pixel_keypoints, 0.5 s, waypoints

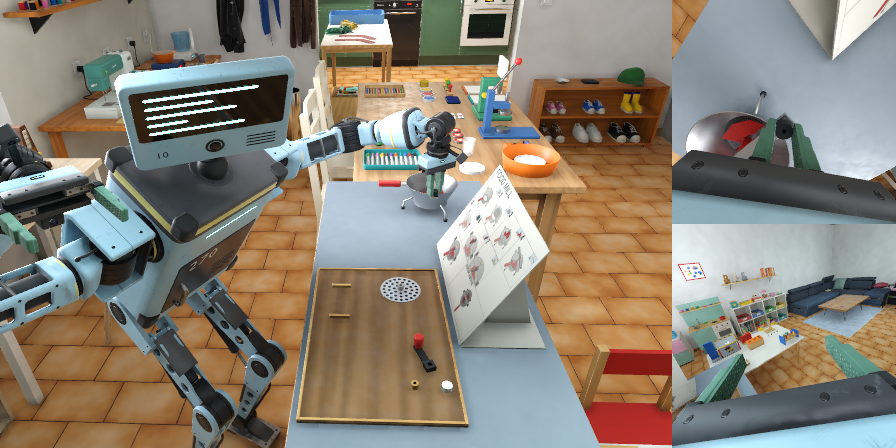R -343 3 658, 75 45 -47, -64 33 -70, 110. L 305 -104 1530, 2 86 52, -86 28 -42, 23. Base. Camera 823, -3 -86 -51

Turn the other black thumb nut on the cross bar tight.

R201445500 L600395500591447511602450489 B500500500
